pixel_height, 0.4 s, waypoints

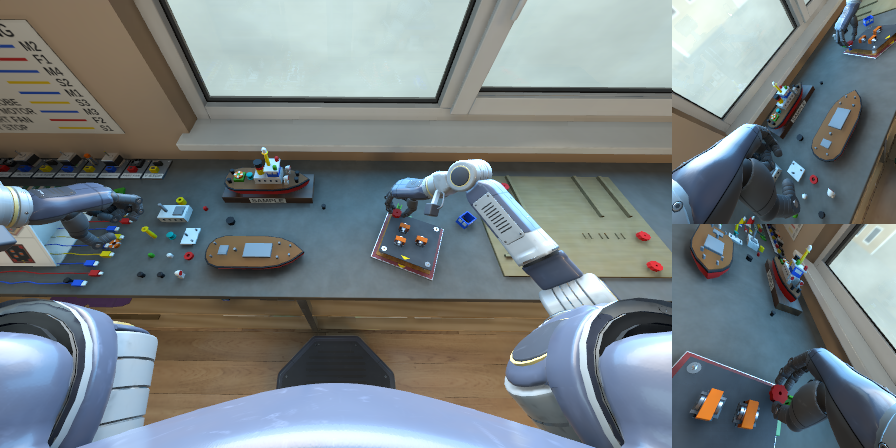R 189 576 414, 1 100 -1, -81 1 59, 22, tips 14 29 124, 24 65 125, 6 66 125, -10 40 59, -21 39 54. L -419 400 242, 1 100 0, -48 0 -88, 21, tips 17 -22 107, 17 -72 108, 6 -43 74, -10 -40 66, -21 -39 60. Base. Head 0 57. Camera 632, 0 84 54, 100 0 0

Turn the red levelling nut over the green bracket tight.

R397210055501593500485t503508498i498495499m500496499r500501498l500501498 L125228232500500500501t500500500i500500500m500500501r500500500l500501499 B500500500
